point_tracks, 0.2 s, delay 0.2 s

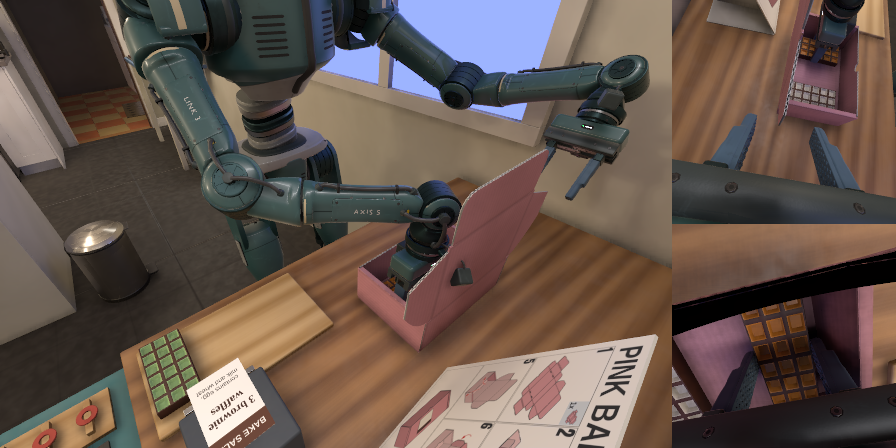R 140 144 596, -6 83 56, -78 30 -54, 56. L 397 -71 578, -49 86 16, -61 -47 64, 58. Base. Camera 514, -3 -80 -60
0: (422.7, 249.3, 0.530)
1: (421.6, 290.3, 0.617)
2: (395.4, 307.6, 0.576)
10: (591.4, 125.3, 0.558)
11: (529.7, 176.5, 0.603)
12: (573.9, 193.0, 0.553)
base: (0.000, 0.000, 0.000)

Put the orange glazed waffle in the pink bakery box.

0: (420.1, 254.9, 0.536)
1: (421.6, 293.3, 0.626)
2: (391.0, 313.8, 0.579)
10: (591.4, 125.2, 0.559)
11: (529.7, 176.5, 0.603)
12: (573.9, 193.0, 0.553)
